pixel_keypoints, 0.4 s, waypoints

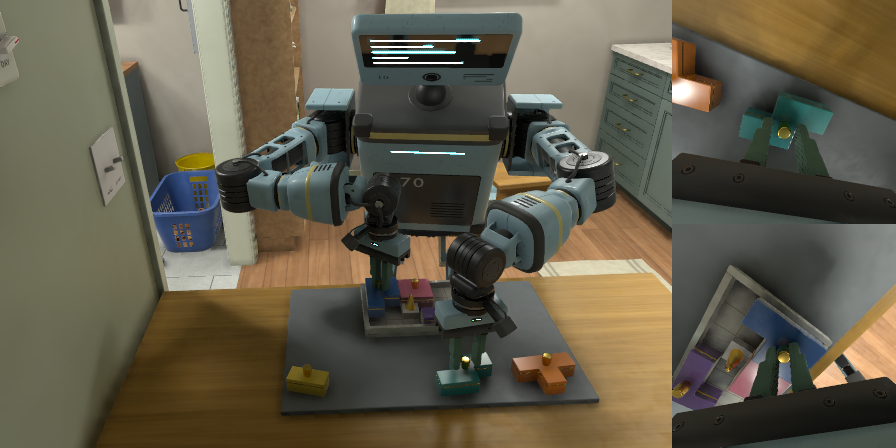R 97 125 1173, 3 88 47, -78 -28 56, 14. L 231 241 974, 3 88 47, -98 12 -15, 28. Base. Camera 737, -3 -88 -47

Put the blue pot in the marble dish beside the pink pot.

R543518504547593507540588500 L633619501615704501641698501 B500500500
